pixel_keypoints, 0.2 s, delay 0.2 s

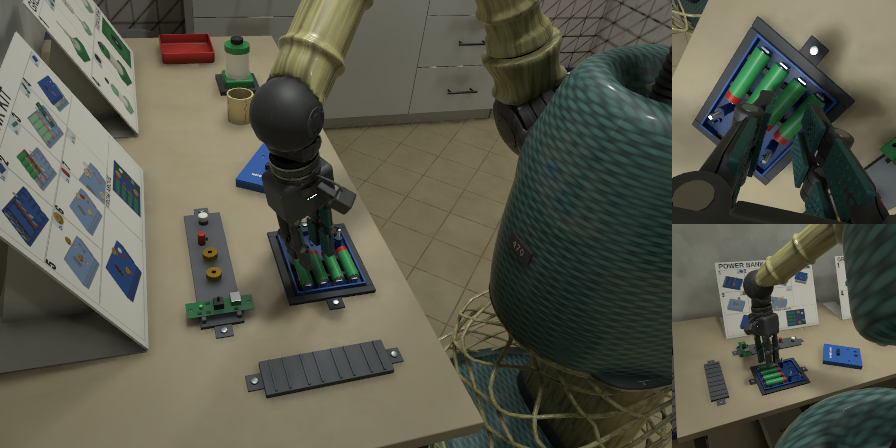R -38 31 829, 9 69 72, -78 50 -38, 27. Camera 609, 9 -78 -62

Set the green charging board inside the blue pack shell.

R464444477465513492459551475
